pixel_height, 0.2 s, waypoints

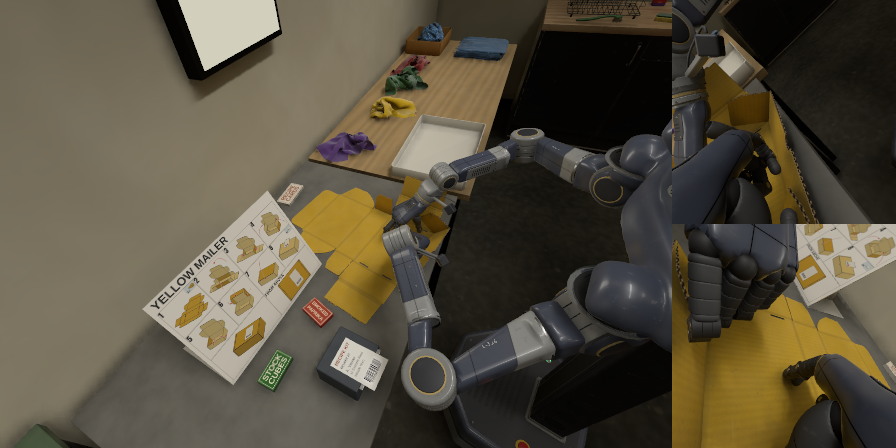R 164 820 709, -4 100 0, -95 -4 -30, 96, tips 15 -14 123, 24 106 124, 7 106 125, -10 40 66, -21 39 60. L 181 790 569, 0 100 1, -56 1 -83, 23, tips 16 -21 106, 16 -74 108, 6 -44 74, -10 -40 66, -22 -39 60. Base. Camera 834, -6 72 69, 100 8 0

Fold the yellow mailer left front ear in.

R402237000500500498493t501511503i500500500m499507500r500500500l501500500 L418263036499507500499t501499500i500500500m500500500r500500501l501500500 B500500500
